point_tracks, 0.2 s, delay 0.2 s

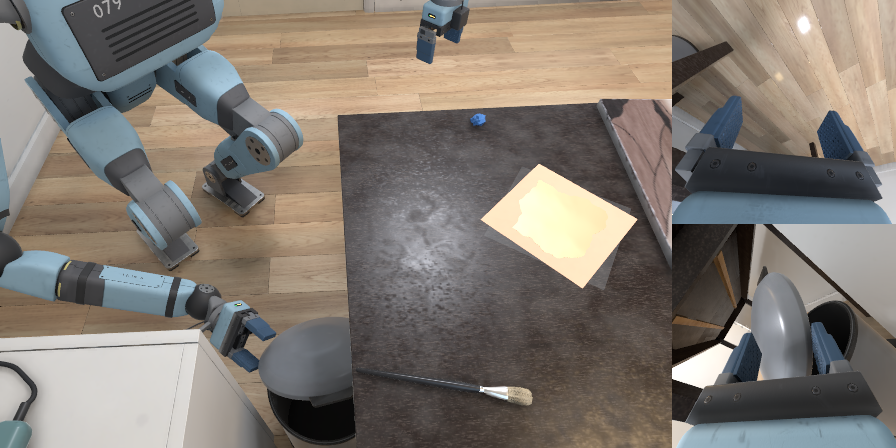R -151 246 864, 77 46 -45, -40 89 24, 64. L 229 -397 976, 3 59 81, 68 -60 42, 94. Camera 1276, -3 -59 -81
0: (218.5, 314.6, 0.917)
1: (265.7, 330.8, 0.854)
2: (250.7, 365.7, 0.874)
10: (447.5, -11.0, 0.880)
11: (452.6, 33.3, 1.000)
12: (422.6, 55.6, 0.953)

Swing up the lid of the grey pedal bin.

0: (214.2, 307.1, 0.931)
1: (261.9, 308.8, 0.871)
2: (247.3, 348.9, 0.865)
10: (447.4, -11.1, 0.880)
11: (452.5, 33.2, 1.000)
12: (422.6, 55.5, 0.953)
